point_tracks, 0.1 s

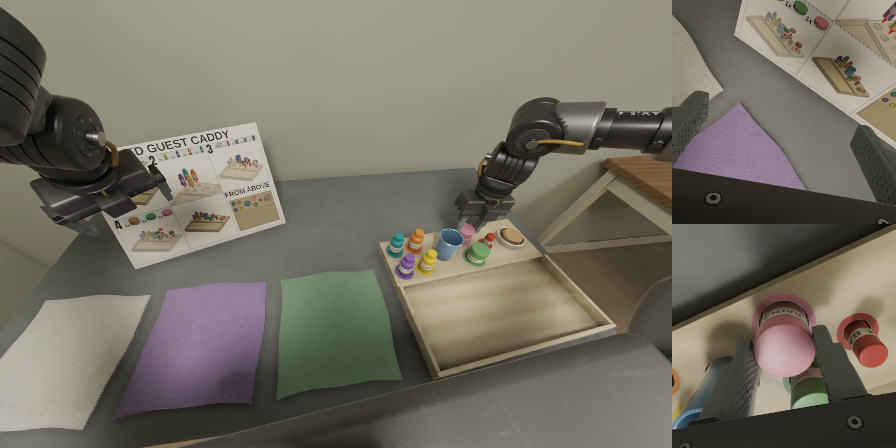R 357 12 628, 0 66 75, 100 -2 2, 43. L -365 -25 409, -35 32 88, 69 -54 48, 110. Base. Head -11 49. Camera 555, 0 -66 -75
0: (487.7, 194.2, 0.537)
1: (454.1, 227.4, 0.627)
2: (477.0, 227.0, 0.628)
10: (91.0, 174.8, 0.304)
11: (167.9, 191.6, 0.440)
12: (85.9, 229.4, 0.378)
base: (0.000, 0.000, 0.000)
head: (-0.200, 0.850)

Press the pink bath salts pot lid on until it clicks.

0: (487.0, 195.2, 0.540)
1: (455.4, 228.1, 0.630)
2: (474.6, 227.8, 0.631)
10: (91.1, 175.0, 0.304)
11: (167.9, 191.7, 0.440)
12: (85.9, 229.5, 0.378)
